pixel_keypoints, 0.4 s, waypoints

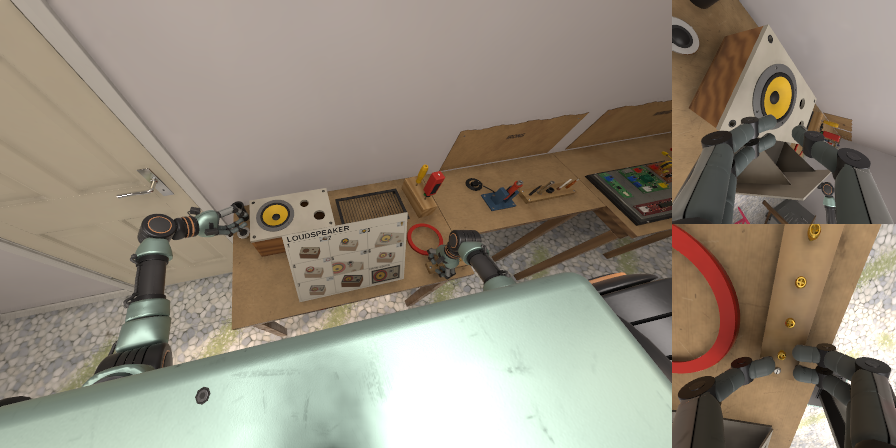R 404 173 906, 0 51 86, 48 75 -45, 16, tips 0 -17 129, 12 16 131, -12 16 131. L -316 -17 752, 58 -15 80, 44 -77 -46, 17, tips 0 17 145, 12 -16 147, -12 -17 147. Base. Camera 1670, 0 -51 -86

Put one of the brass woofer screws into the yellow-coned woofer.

R610547511593557512601571507t500500500i500500500m500500500 L369499499407487502404495496t500500500i500500500m500500500 B500500500
